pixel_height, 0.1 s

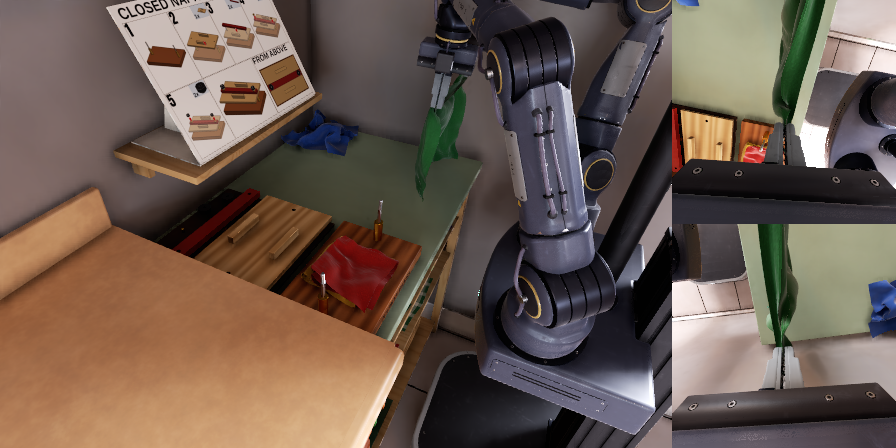R 329 373 1116, -3 99 10, -88 -7 48, 2. L 223 373 917, -6 100 3, 93 6 -37, 2. Base. Camera 680, 1 61 79, 100 -1 0

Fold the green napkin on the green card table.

R480065324500497499499 L454096324499506499499
